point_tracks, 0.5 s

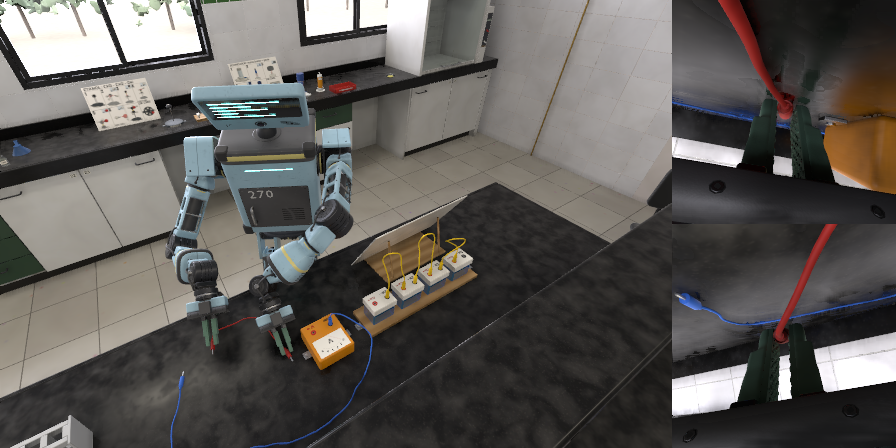R -363 343 983, 22 94 -25, 97 -18 16, 10. L -152 384 1027, 38 90 -20, 89 -30 33, 13. Base. Camera 956, -3 -78 -63
0: (206.2, 299.2, 1.014)
1: (205.9, 341.3, 0.981)
2: (216.4, 338.9, 0.986)
10: (271.9, 311.0, 1.050)
11: (290.5, 346.2, 1.032)
12: (280.3, 350.8, 1.021)
base: (0.000, 0.000, 0.000)

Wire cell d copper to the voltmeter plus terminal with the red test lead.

0: (203.0, 296.4, 0.998)
1: (207.2, 338.2, 0.973)
2: (214.1, 336.3, 0.975)
10: (270.8, 306.8, 1.036)
11: (287.5, 343.3, 1.016)
12: (281.2, 346.1, 1.009)
